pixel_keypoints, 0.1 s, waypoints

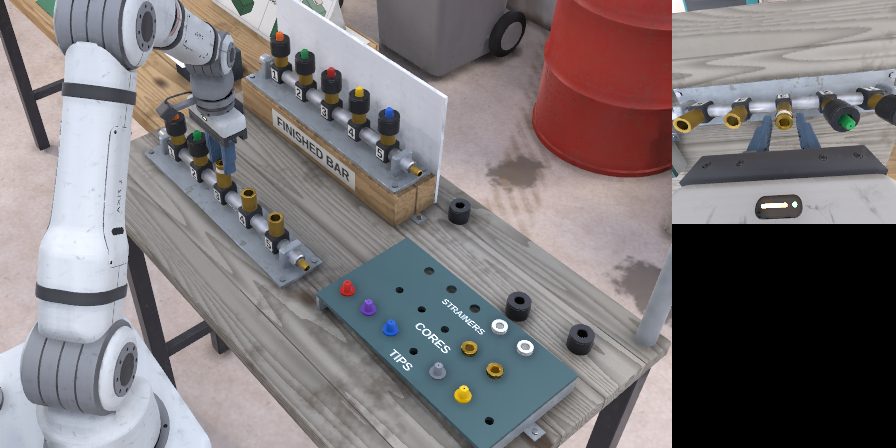R -201 -112 1462, 0 72 70, -63 -54 56, 34. Base. Camera 1048, -1 -72 -70

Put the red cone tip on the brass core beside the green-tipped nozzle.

R381313491395409491378385492 B501500500
